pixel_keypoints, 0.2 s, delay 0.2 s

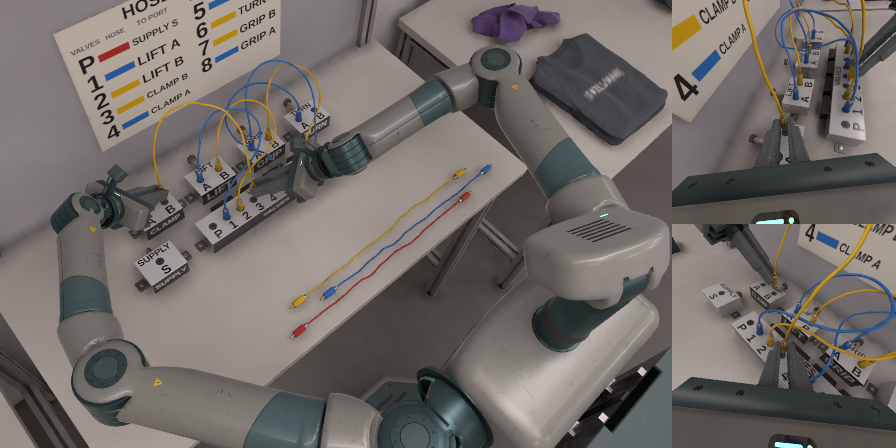R -174 -81 1310, -78 22 59, 14 -85 51, 13. L -389 -68 1281, 27 -22 94, 89 42 -15, 13. Base. Camera 2038, 9 -50 -86

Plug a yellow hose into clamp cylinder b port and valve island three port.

R462430511422455512424445507 L291475512328460511320455509 B500500500
